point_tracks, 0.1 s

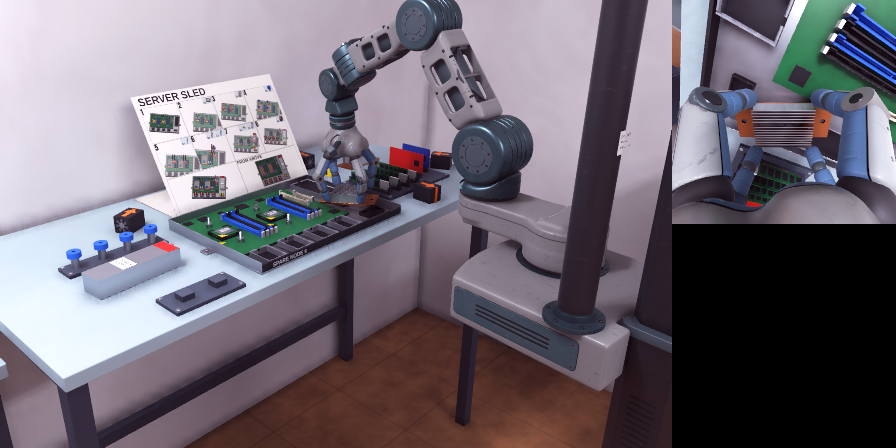R 29 -85 1567, 8 88 47, -47 -38 80, 94, tips 0 -57 158, 57 0 158, 0 57 157, -56 0 158. Base. Camera 584, 0 -92 -39
0: (343.2, 140.5, 1.511)
1: (359.0, 195.7, 1.521)
2: (336.0, 179.7, 1.613)
3: (0.000, -0.057, 0.158)
4: (0.057, 0.000, 0.158)
5: (0.000, 0.057, 0.157)
6: (-0.056, 0.000, 0.158)
base: (0.000, 0.000, 0.000)

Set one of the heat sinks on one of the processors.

0: (343.8, 142.4, 1.513)
1: (359.5, 197.5, 1.524)
2: (336.4, 181.3, 1.615)
5: (0.000, 0.056, 0.158)
6: (-0.057, 0.000, 0.158)
